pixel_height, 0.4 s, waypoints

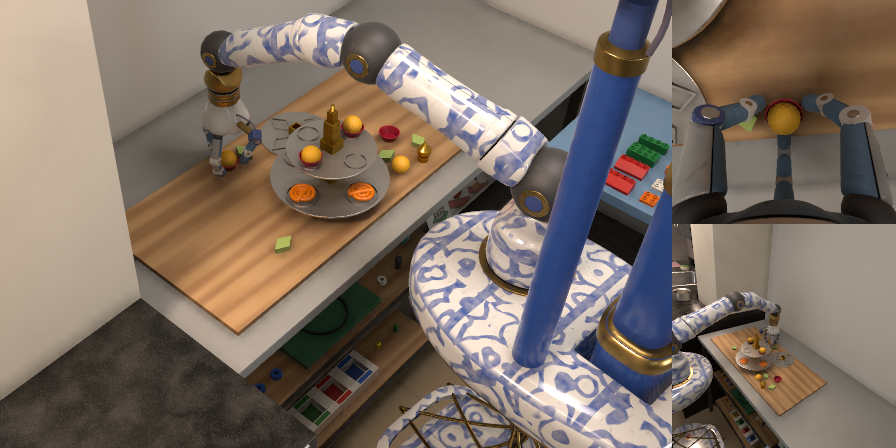R -173 1159 1337, -1 100 -1, -97 -1 -23, 47, tips 0 -32 146, 27 16 147, -28 16 146. Base. Camera 1188, 3 71 71, 100 -4 0

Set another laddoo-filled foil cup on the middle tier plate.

R226158029500500500487t500507499i492495498m507496499 B500500500
